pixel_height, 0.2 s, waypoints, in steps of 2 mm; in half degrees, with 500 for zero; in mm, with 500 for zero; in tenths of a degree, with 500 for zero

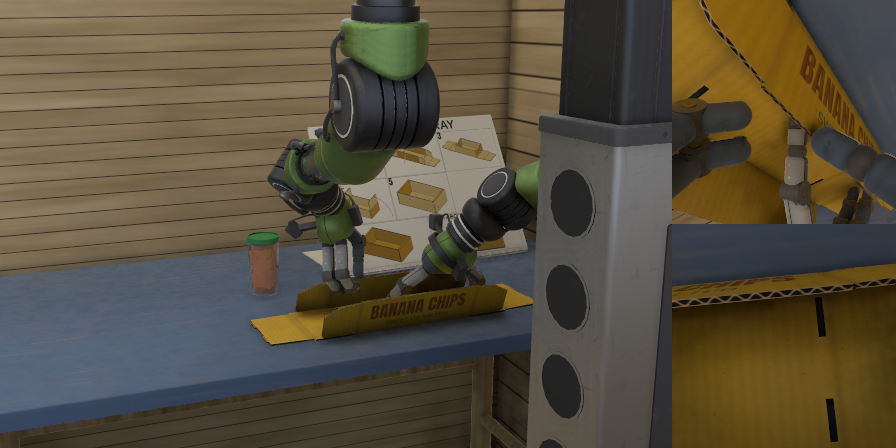R 157 472 1360, -16 84 51, 94 -3 35, 126, tips 0 -89 137, 12 82 142, -12 88 138. L 26 431 1319, 27 96 8, 32 -16 93, 33, tips 0 24 129, 12 -26 131, -12 -26 131. Base. Camera 1263, 0 24 97, 100 1 0

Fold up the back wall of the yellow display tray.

R435309387500499495500t500504503i500499500m500493504 L344263430515522507498t500499500i500500500m500500500 B500500500
